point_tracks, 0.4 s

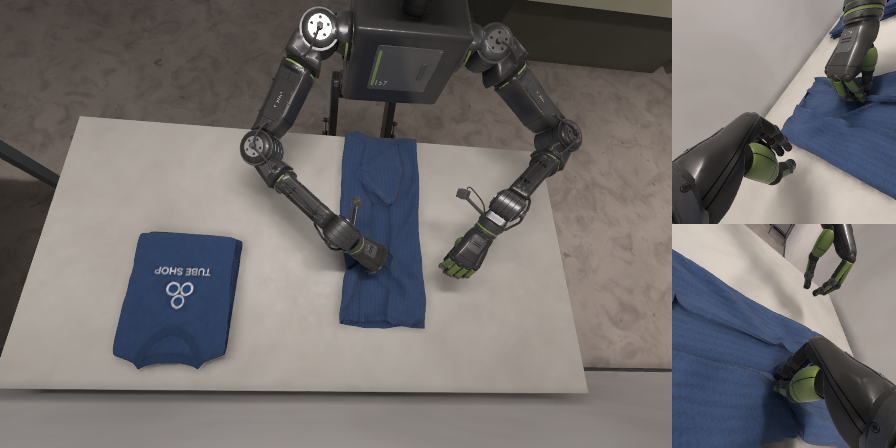R 103 100 945, -5 33 94, 95 30 -6, 0, tips 15 37 126, 20 51 126, 5 50 126, -13 47 122, -28 49 109. L 308 108 879, -21 46 86, 53 -69 49, 12, tips 15 -33 124, 21 -60 126, 4 -60 125, -12 -61 121, -28 -63 109. Base. Camera 1740, 10 -31 -95
0: (375.7, 245.7, 0.832)
1: (365.8, 254.9, 0.946)
2: (372.2, 257.0, 0.945)
3: (0.015, 0.037, 0.126)
4: (0.020, 0.051, 0.126)
5: (0.005, 0.050, 0.126)
6: (-0.013, 0.047, 0.122)
7: (-0.028, 0.049, 0.109)
10: (469.5, 244.6, 0.776)
11: (446.7, 257.3, 0.887)
12: (442.7, 265.9, 0.871)
13: (0.015, -0.033, 0.124)
14: (0.021, -0.060, 0.126)
15: (0.004, -0.060, 0.125)
16: (-0.012, -0.061, 0.121)
17: (-0.028, -0.063, 0.109)
base: (0.000, 0.000, 0.000)

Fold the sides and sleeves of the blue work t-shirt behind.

0: (375.8, 245.7, 0.832)
1: (364.3, 254.4, 0.946)
2: (373.8, 257.5, 0.944)
3: (0.015, 0.028, 0.125)
4: (0.021, 0.067, 0.127)
5: (0.004, 0.068, 0.128)
6: (-0.014, 0.067, 0.124)
7: (-0.032, 0.069, 0.112)
10: (469.5, 244.6, 0.776)
11: (449.2, 251.8, 0.898)
12: (439.9, 271.7, 0.861)
13: (0.015, -0.008, 0.124)
14: (0.021, -0.084, 0.126)
15: (0.004, -0.083, 0.125)
16: (-0.012, -0.081, 0.122)
17: (-0.029, -0.085, 0.109)
